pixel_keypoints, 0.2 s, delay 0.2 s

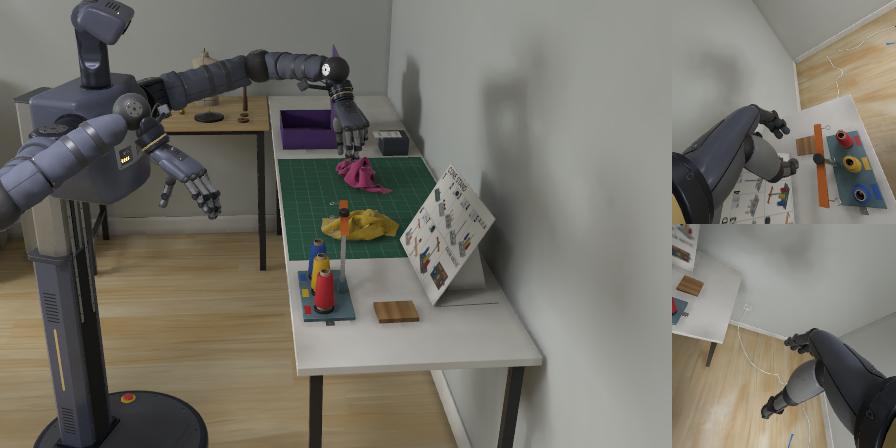R -302 -37 1608, -2 91 42, 96 13 -23, 96, tips 15 -12 123, 21 106 124, 4 106 125, -13 107 122, -28 104 102. L 25 -183 2036, -3 91 42, -43 -39 81, 41, tips 15 -19 124, 23 -75 125, 7 -75 125, -10 -40 66, -22 -39 59. Base. Camera 1903, 2 -91 -42

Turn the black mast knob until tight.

done
